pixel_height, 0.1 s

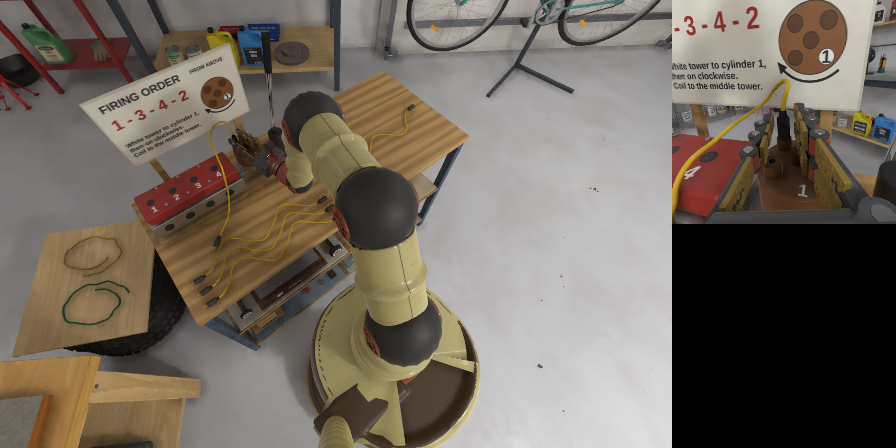R -330 784 746, -79 0 61, 61 -1 79, 26. Base. Camera 960, 0 88 47, 100 0 0

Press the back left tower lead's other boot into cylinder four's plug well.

R237139177500500500500 B500500500
